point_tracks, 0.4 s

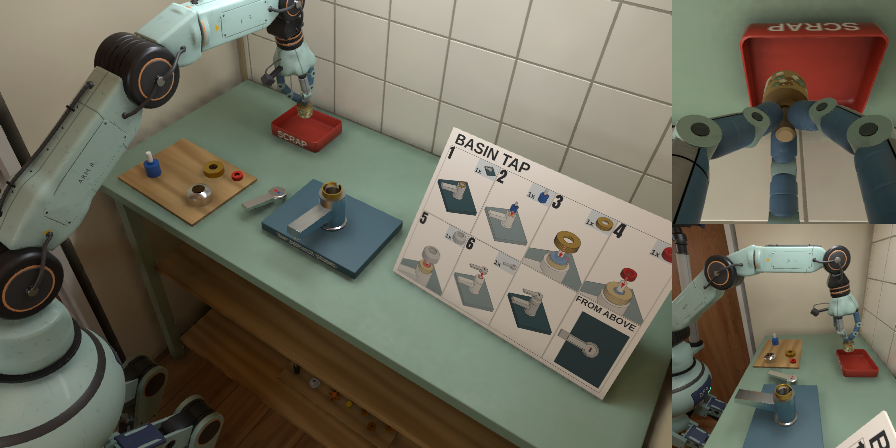R -79 -298 1288, 12 59 80, -42 -70 58, 5, tips 0 -9 147, 10 6 146, -10 6 147. Base. Camera 823, 0 -72 -69
0: (291.9, 52.8, 1.192)
1: (303.5, 98.7, 1.280)
2: (299.4, 92.5, 1.295)
3: (0.000, -0.009, 0.147)
4: (0.010, 0.006, 0.146)
5: (-0.010, 0.006, 0.147)
base: (0.000, 0.000, 0.000)

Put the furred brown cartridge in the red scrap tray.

0: (288.1, 60.8, 1.241)
1: (301.4, 103.7, 1.331)
2: (296.3, 95.8, 1.349)
3: (0.000, 0.009, 0.135)
4: (-0.013, -0.008, 0.129)
5: (0.015, -0.009, 0.129)
